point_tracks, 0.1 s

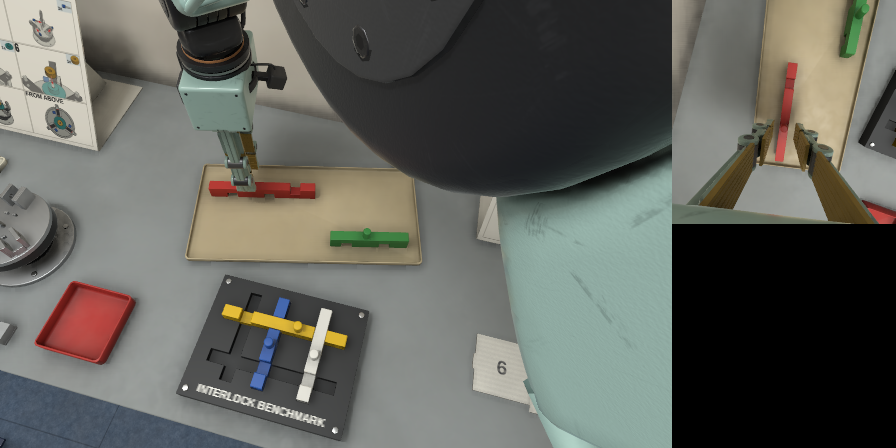R -160 -96 749, -3 50 87, -1 87 -50, 38. Base. Camera 688, 3 -49 -87
0: (233.0, 121.7, 0.645)
1: (247.3, 156.4, 0.763)
2: (243.5, 182.4, 0.735)
base: (0.000, 0.000, 0.000)

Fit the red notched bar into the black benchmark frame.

0: (233.3, 122.7, 0.646)
1: (247.3, 156.9, 0.765)
2: (243.7, 183.0, 0.736)
